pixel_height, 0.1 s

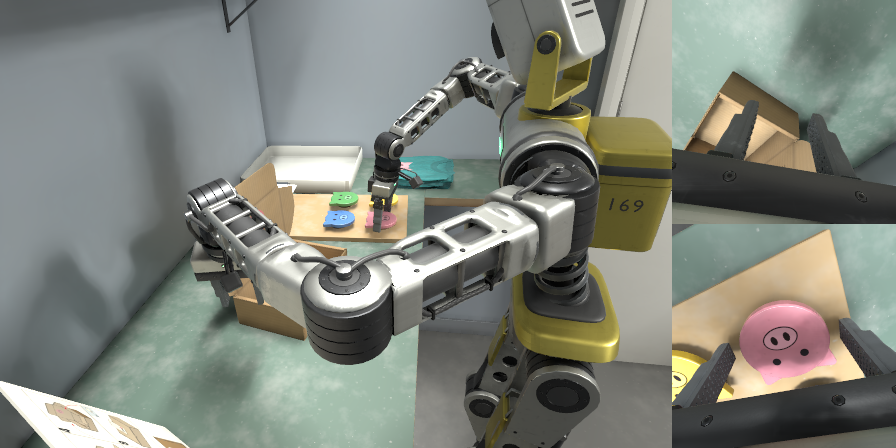R 90 602 1075, -9 100 3, -34 0 -94, 104. L -193 482 606, -1 98 21, -100 0 -4, 50. Base. Camera 643, -3 50 87, 100 6 0

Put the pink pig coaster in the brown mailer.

R381216041500500500460 L242296160 B500500500
